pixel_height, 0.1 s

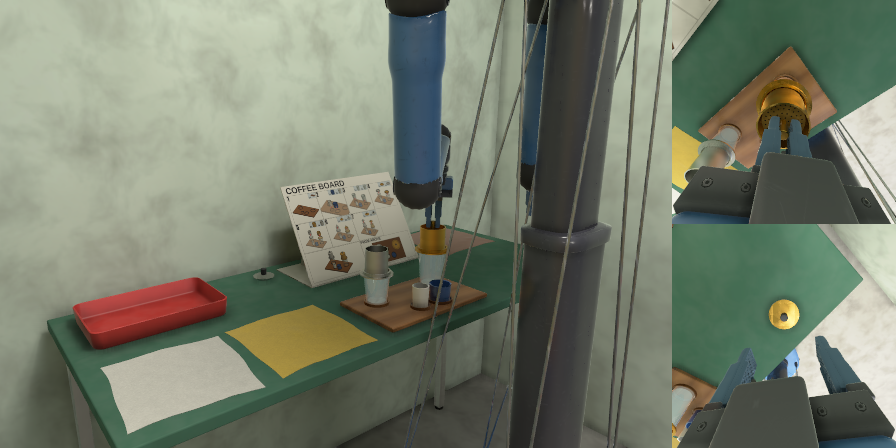R 616 375 1545, 0 100 0, 100 0 -5, 76. L 255 361 1376, 0 100 0, 97 0 -22, 13. Base. Camera 552, 0 26 97, 100 1 0

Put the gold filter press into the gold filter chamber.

R543210178 L432223186500500500496 B500500500
